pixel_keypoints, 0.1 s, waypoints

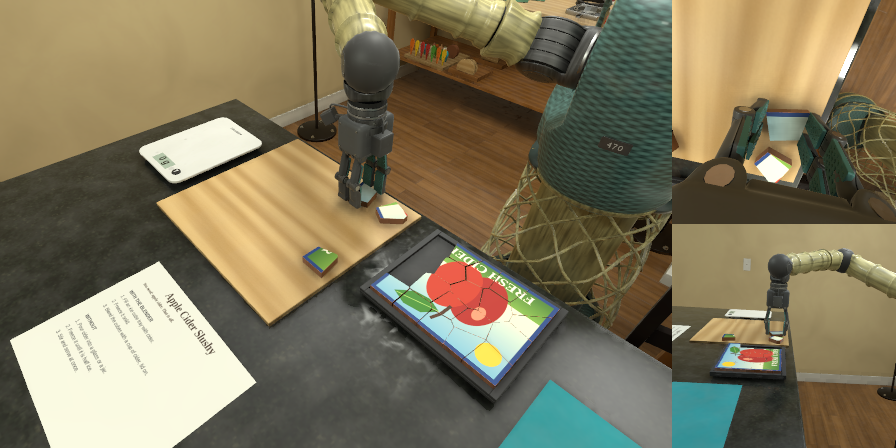R 49 -68 766, -1 74 67, 75 -44 49, 50. Camera 505, 0 -73 -68

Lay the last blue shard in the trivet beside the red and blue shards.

R529354492512452494537431491
